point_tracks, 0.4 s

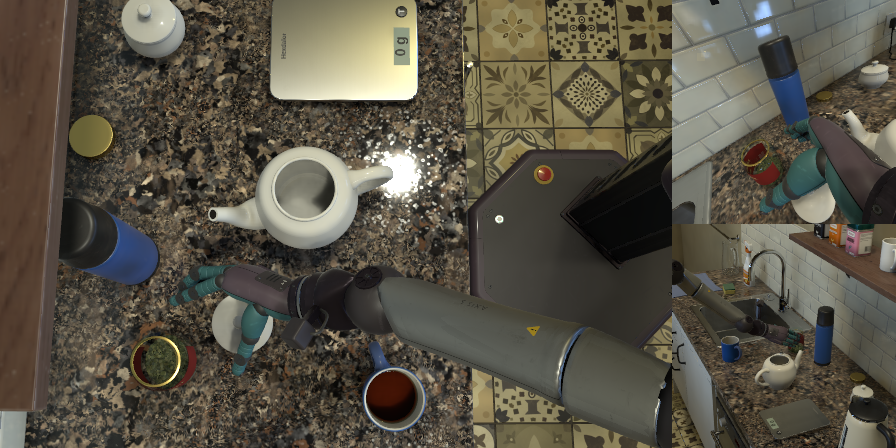R -158 135 897, -60 63 49, -66 -74 14, 96, tips 15 -12 123, 21 106 124, 4 106 125, -13 107 122, -28 104 102. Camera 1022, -1 -18 -98
0: (261.4, 273.3, 0.839)
1: (238.4, 365.9, 0.889)
2: (179.3, 295.8, 0.905)
3: (0.015, -0.012, 0.123)
4: (0.021, 0.106, 0.124)
5: (0.004, 0.106, 0.125)
6: (-0.013, 0.107, 0.122)
7: (-0.028, 0.104, 0.102)

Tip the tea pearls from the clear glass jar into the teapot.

0: (236.3, 286.2, 0.858)
1: (215.2, 376.1, 0.909)
2: (157.8, 307.3, 0.925)
